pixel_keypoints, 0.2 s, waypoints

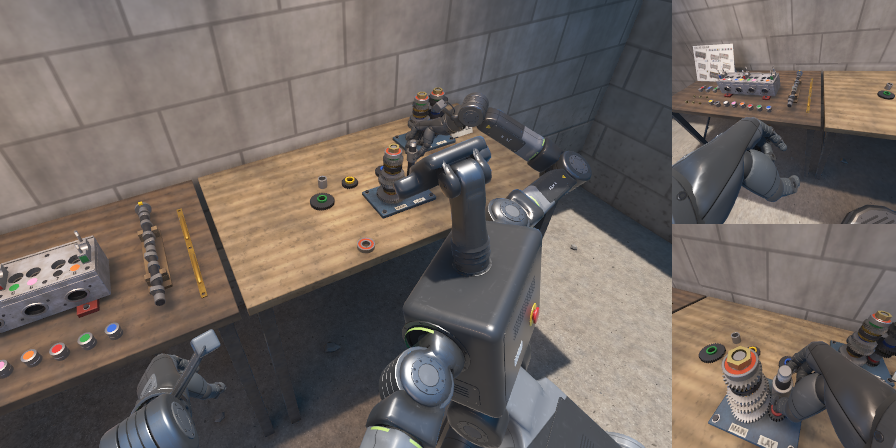R 234 -216 1239, -41 80 44, -42 -60 68, 14, tips 15 27 124, 16 67 125, 6 45 63, -10 42 56, -22 42 51. L -203 238 626, 32 35 88, 83 34 -44, 26, tips 15 -18 125, 15 -75 125, 7 -43 74, -10 -40 66, -22 -39 59. Base. Camera 842, -5 -74 -67

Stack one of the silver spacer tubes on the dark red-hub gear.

R592377545575428547571424539t503516495i502483495r500500500l501499501 L313726500378738501360718498t499501500i500501500m500500500r500499499l500500499 B500501499
